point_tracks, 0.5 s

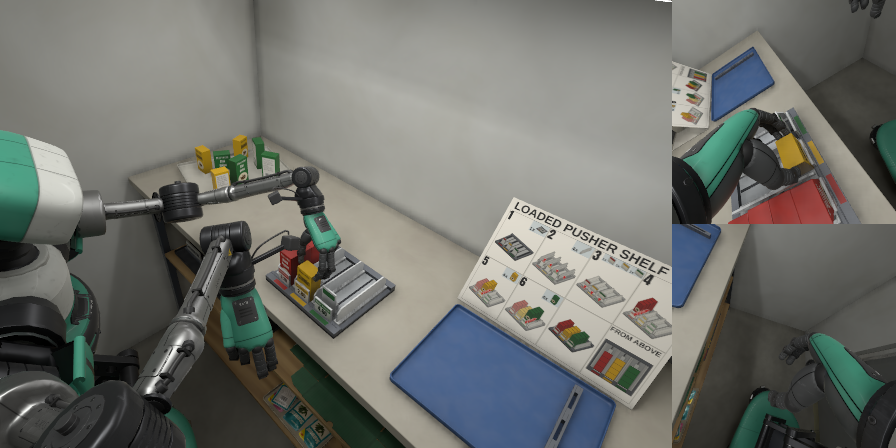R -136 226 698, -9 69 72, 39 69 -61, 51, tips 15 14 124, 24 80 126, 6 80 125, -10 40 66, -22 39 60. L -62 107 957, -26 81 52, -68 -54 50, 52, tips 16 -13 124, 24 -79 126, 7 -79 126, -10 -43 56, -22 -42 50. Base. Camera 772, 6 -80 -60
0: (254.9, 314.3, 0.611)
1: (253.9, 331.8, 0.720)
2: (264.6, 367.2, 0.676)
3: (0.015, 0.014, 0.124)
4: (0.024, 0.080, 0.126)
5: (0.006, 0.080, 0.125)
6: (-0.010, 0.040, 0.066)
7: (-0.022, 0.039, 0.060)
10: (321.8, 227.1, 0.895)
11: (300.7, 258.0, 0.975)
12: (319.5, 275.3, 0.939)
13: (0.016, -0.013, 0.124)
14: (0.024, -0.079, 0.126)
15: (0.007, -0.079, 0.126)
16: (-0.010, -0.043, 0.056)
17: (-0.022, -0.042, 0.050)
base: (0.000, 0.000, 0.000)

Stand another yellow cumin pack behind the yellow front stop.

0: (254.9, 314.4, 0.611)
1: (253.9, 331.9, 0.720)
2: (264.6, 367.2, 0.676)
3: (0.015, 0.013, 0.124)
7: (-0.021, 0.039, 0.059)
10: (323.1, 210.0, 0.865)
11: (300.8, 242.9, 0.946)
12: (321.0, 261.0, 0.909)
13: (0.015, -0.012, 0.124)
14: (0.023, -0.082, 0.126)
15: (0.007, -0.081, 0.126)
16: (-0.010, -0.041, 0.063)
17: (-0.021, -0.040, 0.056)
